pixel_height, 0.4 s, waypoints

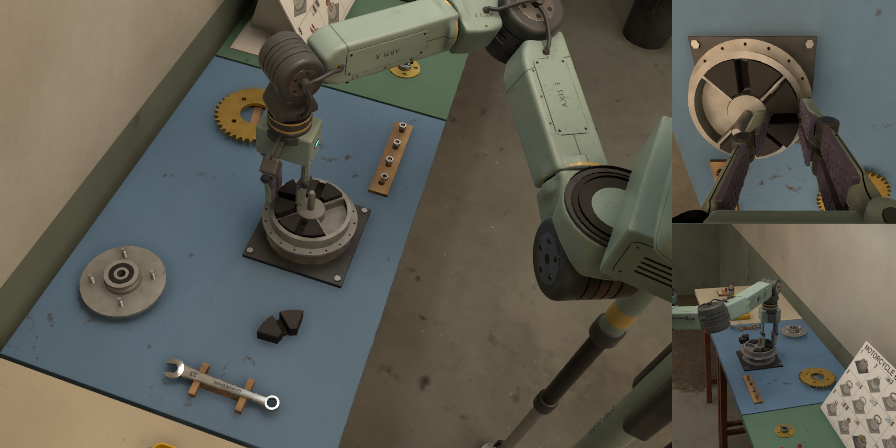R -13 808 694, 0 100 0, -95 0 32, 32. Base. Camera 903, 6 79 61, 100 -8 0

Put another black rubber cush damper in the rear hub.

R286192088500500500497 B500500500
